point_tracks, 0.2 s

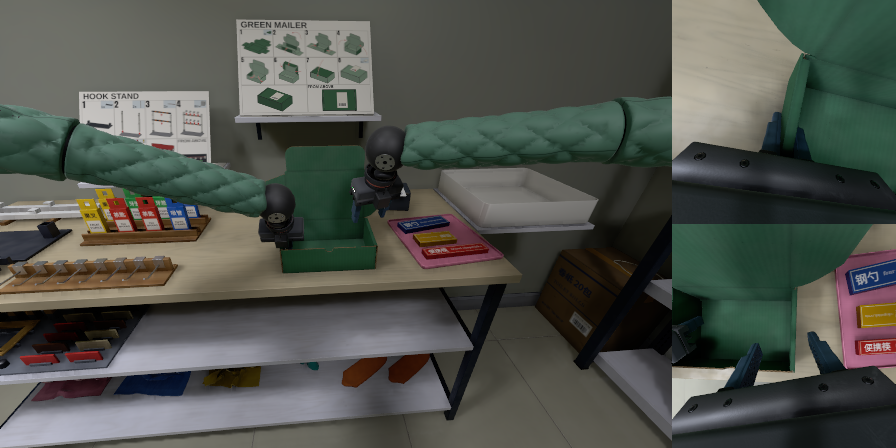R 84 -24 705, -8 59 80, 95 -19 24, 64. L -142 67 786, -4 55 84, 100 -4 7, 9. Base. Head -5 29. Camera 459, 0 -88 -48
0: (377.4, 180.4, 0.609)
1: (352.5, 216.8, 0.695)
2: (382.5, 210.8, 0.715)
10: (280.0, 223.6, 0.686)
11: (290.7, 246.1, 0.787)
12: (280.4, 246.5, 0.785)
base: (0.000, 0.000, 0.000)
head: (-0.081, 0.500)

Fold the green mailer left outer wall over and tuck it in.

0: (373.3, 157.1, 0.599)
1: (349.6, 203.3, 0.666)
2: (375.2, 193.0, 0.705)
10: (280.3, 230.9, 0.694)
11: (290.5, 250.9, 0.797)
12: (281.0, 251.3, 0.795)
